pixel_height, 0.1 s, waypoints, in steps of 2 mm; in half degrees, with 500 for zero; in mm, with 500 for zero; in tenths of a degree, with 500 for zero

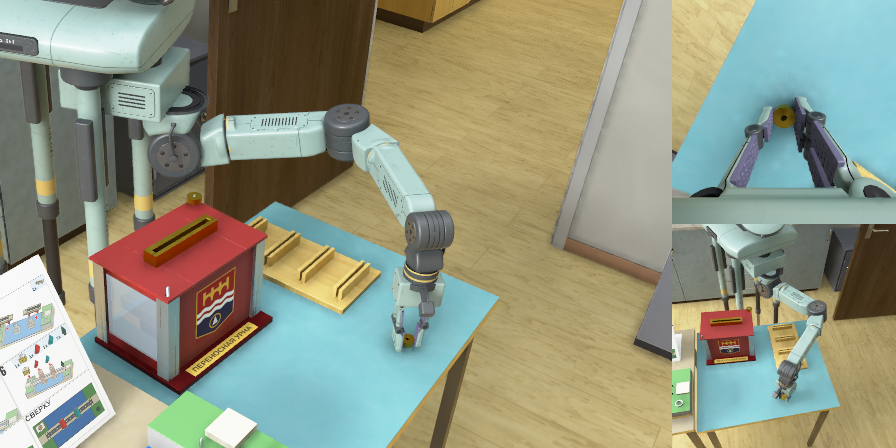R 249 1015 1193, 0 100 0, -99 0 -12, 26. Base. Camera 1795, 6 54 84, 99 -11 0

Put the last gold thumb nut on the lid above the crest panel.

R409328400500500500474 B500500500
